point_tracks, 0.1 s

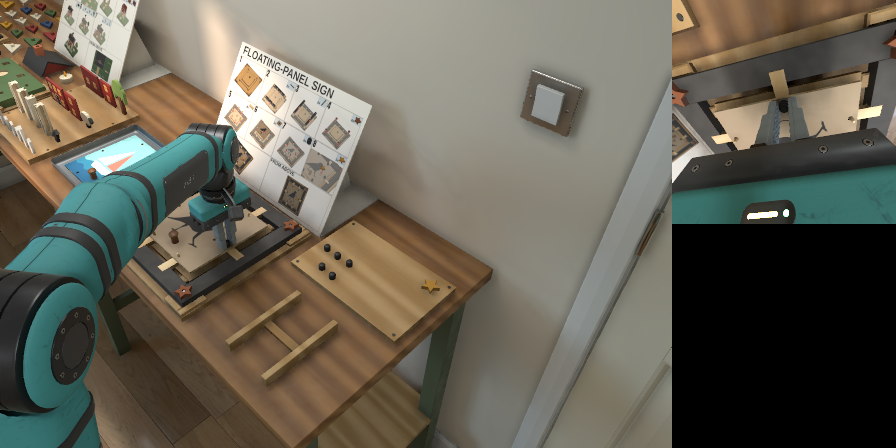R -222 33 1151, 0 75 66, -71 47 -53, 13. Base. Camera 1642, 0 -75 -67
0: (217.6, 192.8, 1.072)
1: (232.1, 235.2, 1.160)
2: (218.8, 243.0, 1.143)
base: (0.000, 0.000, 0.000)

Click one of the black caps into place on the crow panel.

0: (217.6, 192.8, 1.071)
1: (234.7, 233.6, 1.163)
2: (216.3, 244.6, 1.139)
